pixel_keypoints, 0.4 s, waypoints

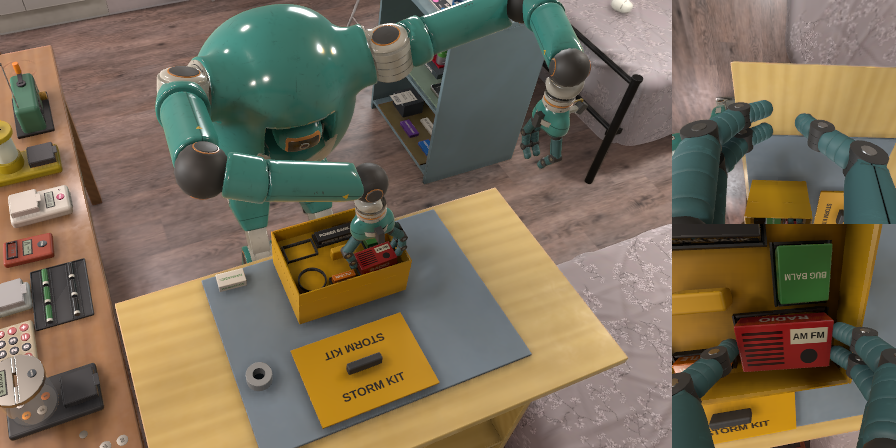R 82 65 1358, 9 60 80, 92 -35 15, 81, tips 0 -49 145, 12 49 147, -12 49 146. L 440 -147 1405, -3 64 77, 37 72 -59, 19, tips 0 19 145, 12 -18 146, -12 -17 147. Base. Camera 1893, 3 -64 -76

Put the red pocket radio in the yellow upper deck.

R543479490515546484561525493t500497500i500502500m500502500 L714335500705408498693388501t500500500i500500500m500500500 B500500500
